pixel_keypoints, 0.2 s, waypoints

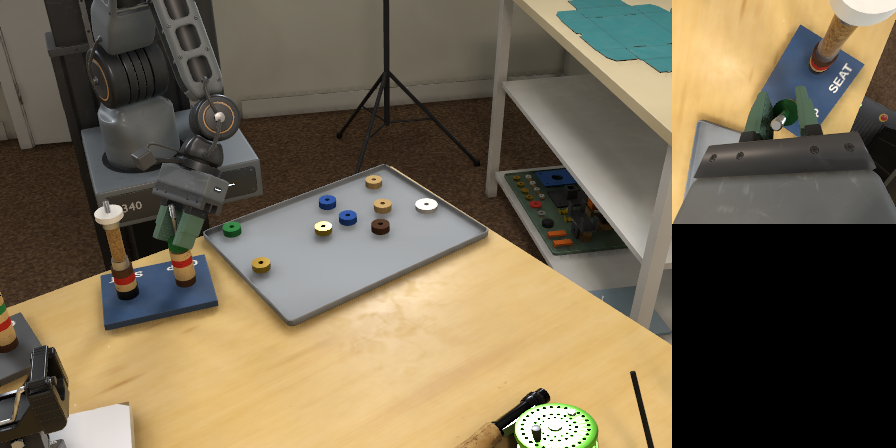R -244 19 1134, -31 95 -4, -85 -26 46, 29. Base. Camera 729, -4 -84 -55

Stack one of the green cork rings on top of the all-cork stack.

R364407501354527499324510504 B500500500
